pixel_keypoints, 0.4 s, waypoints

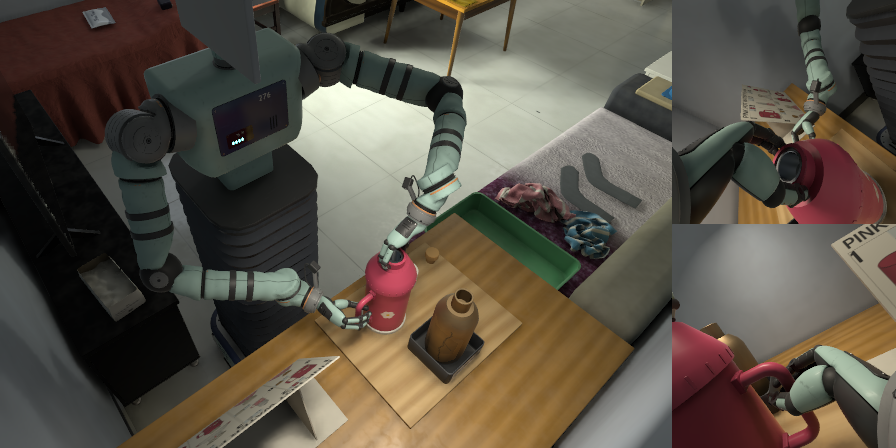R 72 212 1135, 92 -2 38, 27 73 -63, 5, tips 13 30 105, 18 48 105, 3 48 105. L 134 74 1074, -1 66 75, 72 -52 46, 47, tips 13 -10 104, 18 -70 105, 4 -69 105. Base. Camera 1924, 2 -66 -75

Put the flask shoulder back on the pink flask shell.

R482636500528625498530634502t500501500m500499500 L563497504569550488545548519t502470493i499522496m500512497 B500499500
